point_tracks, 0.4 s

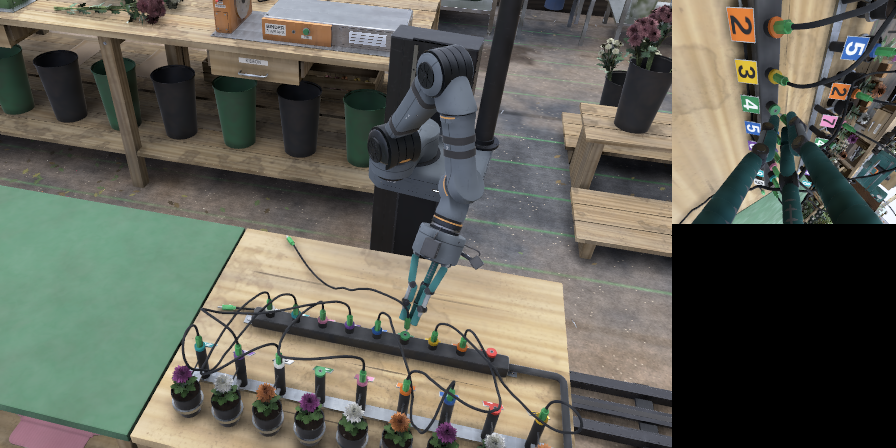R 161 198 1277, -33 93 16, 54 33 -78, 15. Base. Camera 1861, 2 -78 -63
0: (429.8, 263.9, 1.258)
1: (404.7, 311.7, 1.290)
2: (415.0, 318.9, 1.263)
base: (0.000, 0.000, 0.000)

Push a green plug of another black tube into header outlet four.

0: (428.3, 268.2, 1.268)
1: (405.4, 317.2, 1.294)
2: (411.4, 321.3, 1.278)
